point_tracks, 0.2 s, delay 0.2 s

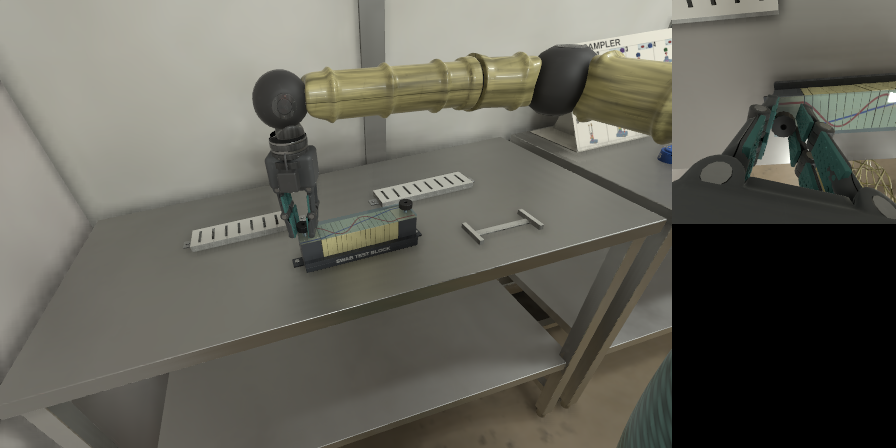R -64 -2 650, 9 82 56, 99 -2 -13, 24. Base. Camera 457, -10 -82 -57
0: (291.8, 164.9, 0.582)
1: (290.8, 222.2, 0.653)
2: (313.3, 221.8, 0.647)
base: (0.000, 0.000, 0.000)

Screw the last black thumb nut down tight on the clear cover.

0: (292.5, 165.8, 0.582)
1: (299.7, 220.5, 0.657)
2: (305.4, 224.8, 0.643)
